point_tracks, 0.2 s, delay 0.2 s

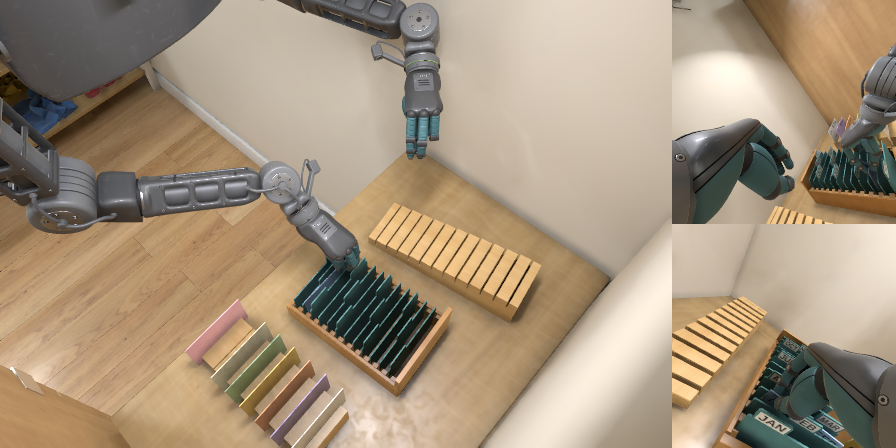R 17 72 1062, 17 57 81, 74 46 -48, 0, tips 15 39 124, 24 54 125, 7 53 125, -10 43 56. L 146 -137 971, 4 88 48, 3 -48 88, 8, tips 15 -35 124, 24 -58 125, 6 -58 125, -10 -40 66. Base. Camera 1063, -7 -51 -86
0: (333.2, 225.3, 0.966)
1: (339.9, 256.3, 1.067)
2: (347.3, 261.2, 1.057)
3: (0.015, 0.039, 0.124)
4: (0.024, 0.054, 0.125)
5: (0.007, 0.053, 0.125)
6: (-0.010, 0.043, 0.056)
10: (415.9, 83.6, 0.914)
11: (413.3, 146.1, 0.984)
12: (414.8, 151.4, 0.959)
13: (0.015, -0.035, 0.124)
14: (0.024, -0.058, 0.125)
15: (0.006, -0.058, 0.125)
16: (-0.010, -0.040, 0.066)
base: (0.000, 0.000, 0.000)

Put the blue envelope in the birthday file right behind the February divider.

0: (333.2, 225.3, 0.966)
1: (339.0, 255.7, 1.068)
2: (348.2, 261.7, 1.056)
3: (0.015, 0.037, 0.124)
4: (0.024, 0.057, 0.125)
5: (0.007, 0.057, 0.125)
6: (-0.010, 0.042, 0.057)
10: (415.9, 83.4, 0.914)
11: (413.3, 146.0, 0.983)
12: (414.8, 151.3, 0.959)
